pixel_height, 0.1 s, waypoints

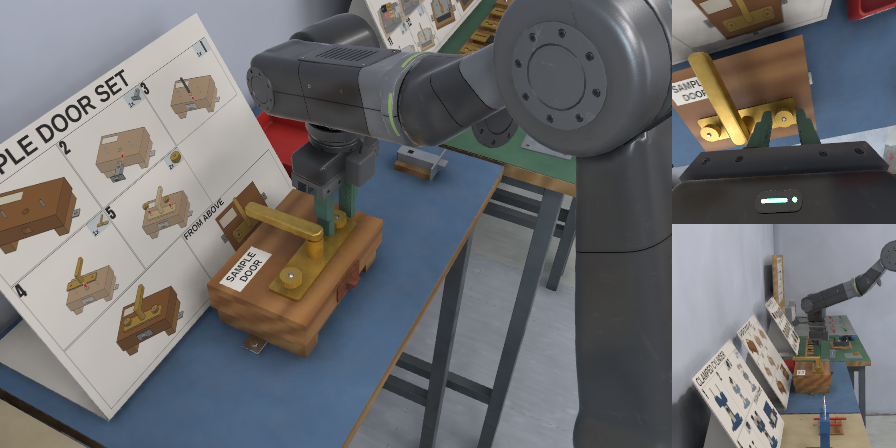R 1 594 662, 0 100 0, 60 0 80, 33. Base. Camera 688, 0 68 74, 100 0 0

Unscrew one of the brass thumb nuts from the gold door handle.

R336214094500499500467 B500499500
